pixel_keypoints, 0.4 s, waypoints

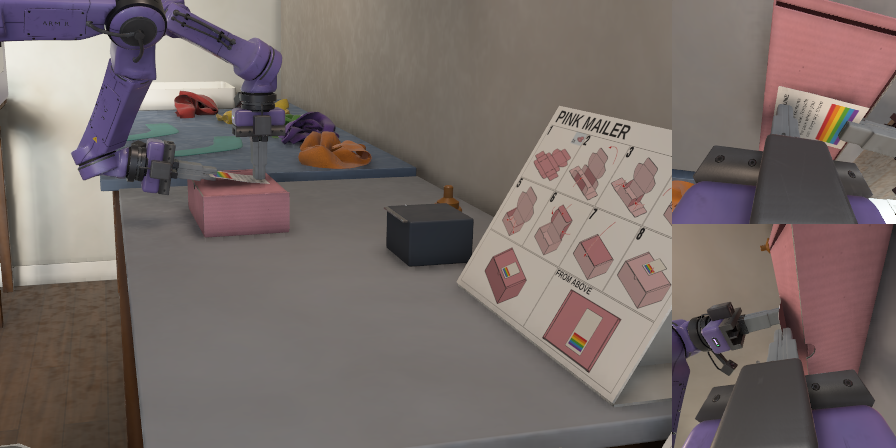R -240 -97 1648, 95 11 30, -17 97 19, 0. L -149 -100 1674, -1 97 24, -96 6 -27, 0. Base. Camera 401, 1 -97 -24

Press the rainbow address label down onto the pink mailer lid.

R311411500375409499372437501 L422335501418428501428427501 B500500500
